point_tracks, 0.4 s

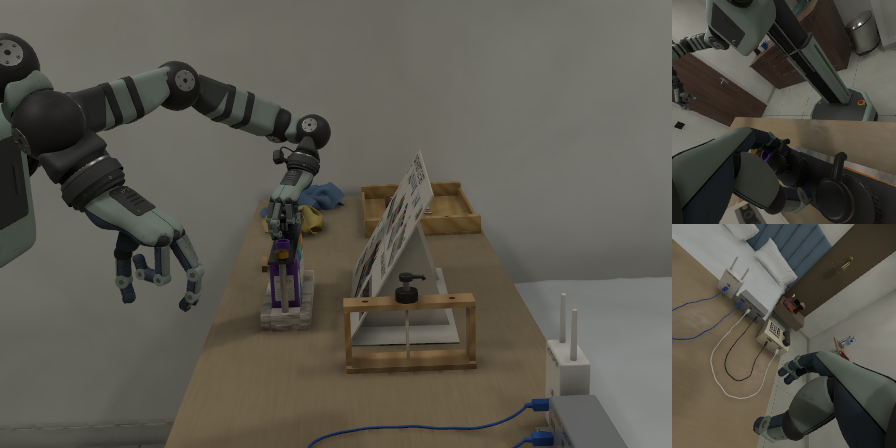R -182 73 913, 4 96 26, 95 4 -30, 55, tips 12 6 104, 20 73 105, 5 73 106, -8 34 56. L -97 12 1716, 4 97 26, 49 -24 84, 46, tips 13 -10 104, 20 -69 106, 5 -69 105, -8 -34 55. Base. Camera 603, -5 -97 -26
0: (146.5, 179.4, 0.881)
1: (125.4, 291.5, 0.924)
2: (190.6, 296.1, 0.901)
3: (0.012, 0.006, 0.104)
4: (0.020, 0.073, 0.105)
5: (0.005, 0.073, 0.106)
6: (-0.008, 0.034, 0.056)
10: (281.4, 168.4, 1.685)
11: (294.0, 225.2, 1.744)
12: (275.6, 233.8, 1.688)
13: (0.013, -0.010, 0.104)
14: (0.020, -0.069, 0.106)
15: (0.005, -0.069, 0.105)
16: (-0.008, -0.034, 0.055)
base: (0.000, 0.000, 0.000)

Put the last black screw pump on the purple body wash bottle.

0: (146.6, 179.4, 0.881)
1: (125.2, 291.4, 0.924)
2: (190.6, 296.2, 0.901)
3: (0.012, 0.006, 0.105)
5: (0.005, 0.072, 0.106)
10: (280.7, 163.7, 1.682)
11: (293.6, 220.6, 1.741)
12: (274.5, 229.4, 1.684)
13: (0.012, -0.008, 0.104)
14: (0.020, -0.071, 0.106)
15: (0.005, -0.071, 0.105)
